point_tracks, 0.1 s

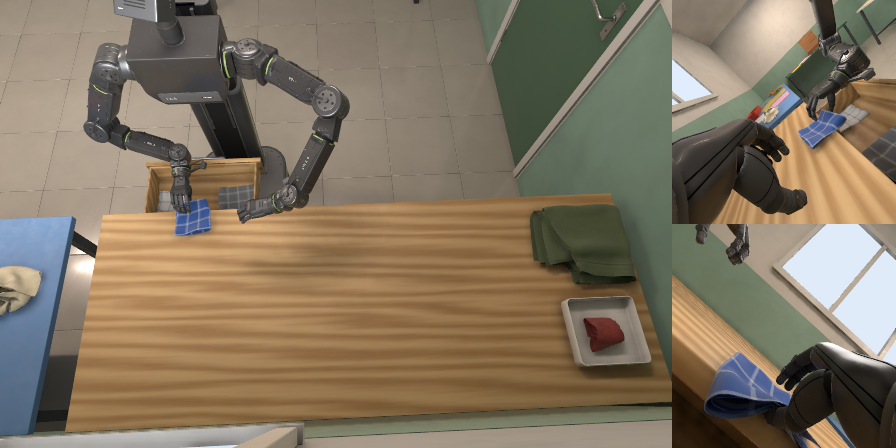R -530 -55 1550, 10 92 39, 9 38 -92, 28, tips 13 19 104, 18 59 105, 3 60 105, -11 58 103, -23 60 92. L -278 -33 1422, -34 38 86, 94 6 35, 44, tips 12 -11 104, 18 -67 105, 3 -68 105, -11 -68 102, -24 -70 91. Base. Camera 2217, 0 -38 -92
0: (180.1, 175.8, 1.504)
1: (189.4, 205.4, 1.572)
2: (186.5, 210.0, 1.528)
3: (0.013, 0.019, 0.104)
4: (0.018, 0.059, 0.105)
5: (0.003, 0.060, 0.105)
6: (-0.011, 0.058, 0.103)
7: (-0.023, 0.060, 0.092)
10: (257.9, 197.1, 1.320)
11: (260.6, 213.6, 1.434)
12: (241.3, 212.2, 1.411)
13: (0.012, -0.011, 0.104)
14: (0.018, -0.067, 0.105)
15: (0.003, -0.068, 0.105)
16: (-0.011, -0.068, 0.102)
17: (-0.024, -0.070, 0.091)
base: (0.000, 0.000, 0.000)

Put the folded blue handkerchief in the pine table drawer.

0: (180.4, 175.8, 1.505)
1: (189.4, 205.5, 1.572)
2: (187.0, 209.5, 1.535)
3: (0.013, 0.022, 0.104)
4: (0.018, 0.054, 0.105)
5: (0.003, 0.055, 0.105)
6: (-0.011, 0.053, 0.103)
7: (-0.023, 0.055, 0.092)
13: (0.013, -0.010, 0.105)
14: (0.018, -0.068, 0.105)
16: (-0.011, -0.068, 0.103)
